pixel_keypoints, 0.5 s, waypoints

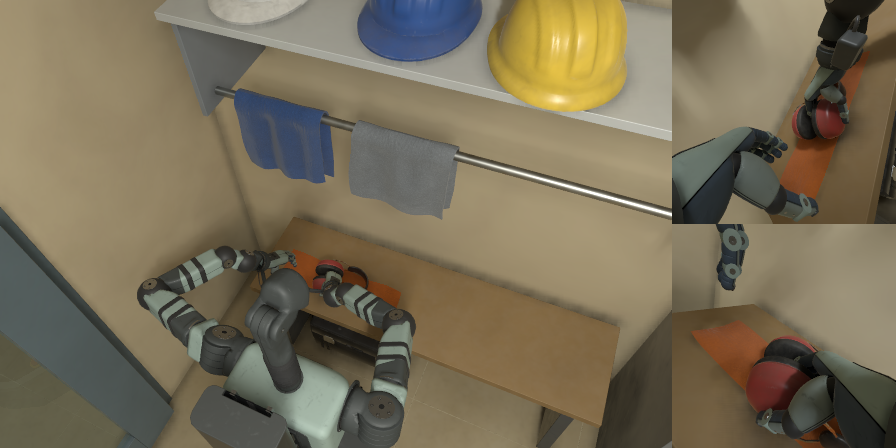R -40 217 1914, -31 44 85, 31 -79 52, 45, tips 13 11 104, 18 68 105, 3 70 105, -11 72 102. L -171 157 1857, 14 54 83, -75 60 -26, 66, tips 12 0 105, 18 -78 106, 3 -78 106, -11 -80 102. Camera 2149, -8 -60 -80

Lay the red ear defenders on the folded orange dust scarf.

R498574500483607498490579501t500499500i500501500m500501500r500501500 L440542500437581499459556501t500501500i500500500m500500500r500500500
